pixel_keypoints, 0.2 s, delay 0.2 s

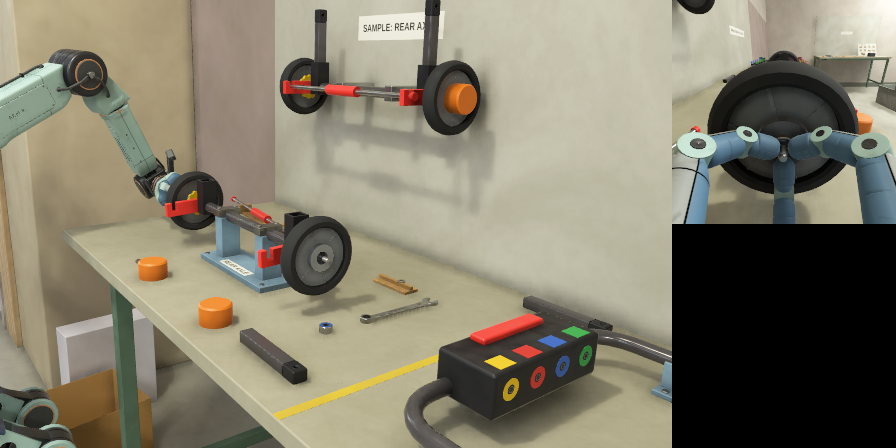R -342 -59 1462, 59 22 -77, -71 60 -37, 10, tips 0 -13 133, 11 6 133, -11 6 133. Base. Camera 422, 2 -97 -25

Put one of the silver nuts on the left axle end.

R335448502360454503348468501t500497500i503502500m497502500 B500500500
